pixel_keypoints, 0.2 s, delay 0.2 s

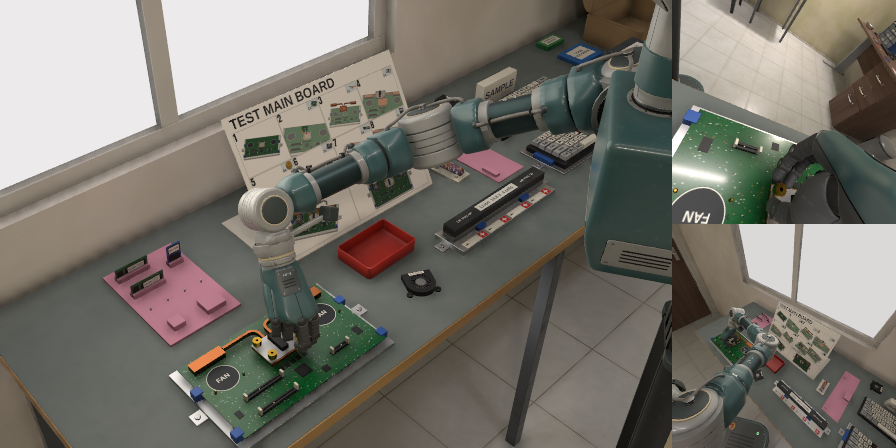R -60 182 1294, -3 72 69, 41 64 -65, 17, tips 16 30 125, 24 63 126, 6 62 125, -10 39 62, -22 40 56. Base. Camera 1802, 0 -78 -63

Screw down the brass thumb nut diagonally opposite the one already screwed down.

R463590500461654498466671503t499506500i500494500m500495500r500501504l501499503 B500500500
